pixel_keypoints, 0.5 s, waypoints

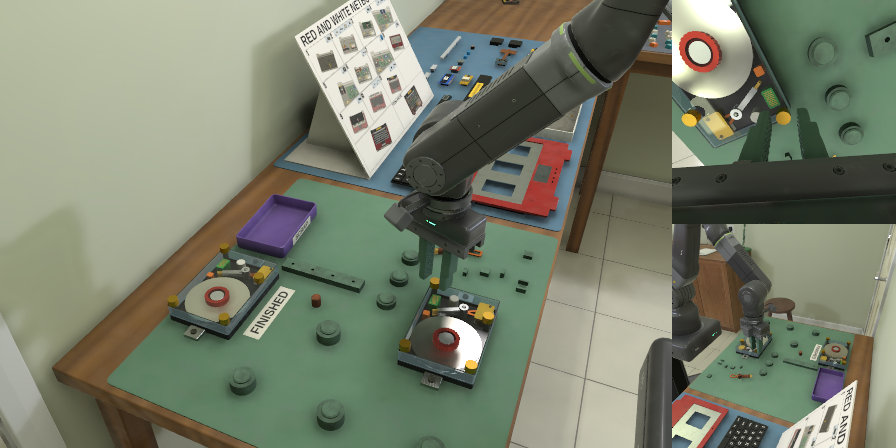R 145 74 856, 2 81 59, -70 -41 58, 25. Base. Camera 616, -2 -81 -59

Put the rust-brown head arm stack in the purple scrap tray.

R614439503620546513592539493 B500500500
